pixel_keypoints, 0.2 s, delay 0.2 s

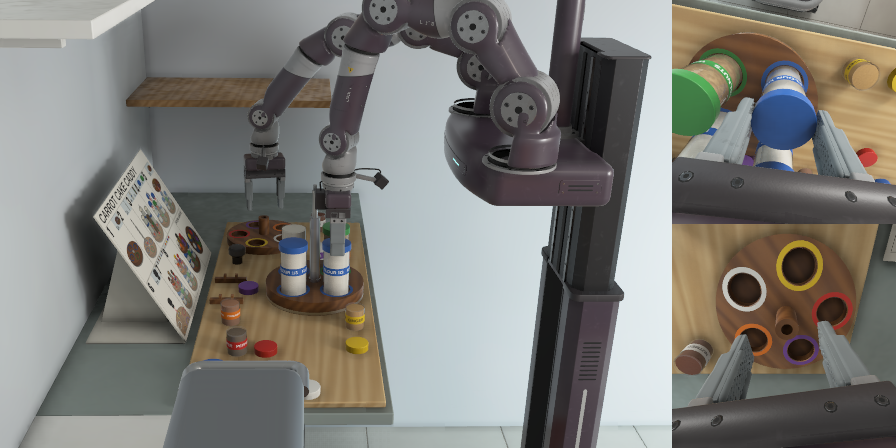R -174 -50 1963, -2 93 37, -98 6 -21, 65. L 2 39 1644, -2 93 37, 2 37 -93, 59. Base. Camera 798, 1 -93 -37

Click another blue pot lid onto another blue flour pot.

R427398500445466500410469500 L500450502499542504500522499 B500500500
